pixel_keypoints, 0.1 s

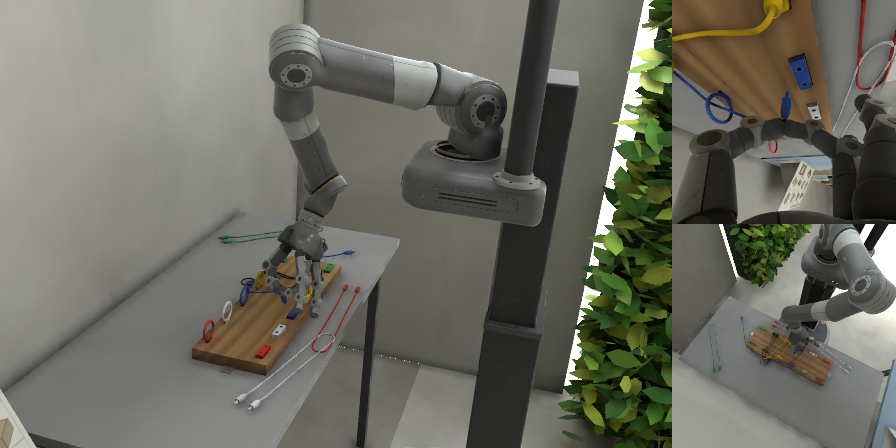R -134 163 1649, -39 92 -4, 74 29 -61, 0, tips 0 -11 157, 30 94 176, 0 7 160, -30 95 176. Base. Camera 851, 6 -93 -37

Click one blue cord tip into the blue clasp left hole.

R467534503443601496452607495t500523482i500500500m500465467 B500500500
